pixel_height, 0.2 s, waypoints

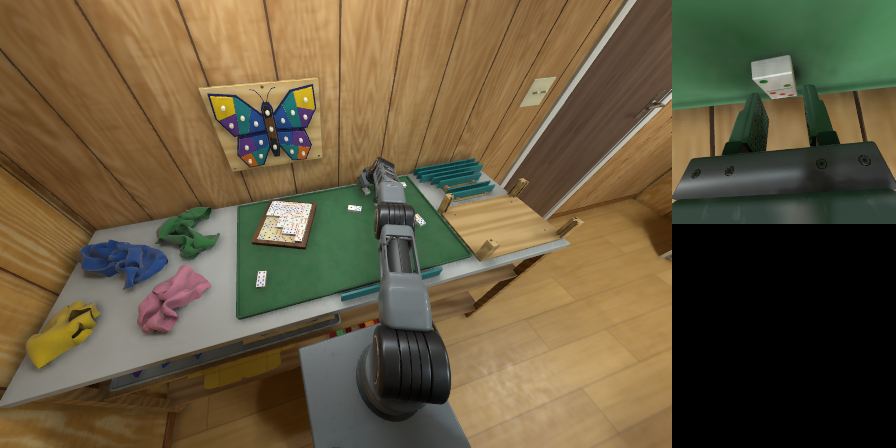R 131 649 828, -24 81 53, -91 0 -41, 38. Base. Camera 689, 0 75 67, 100 0 0

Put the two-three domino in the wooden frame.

R363184038500500500482 B500500500
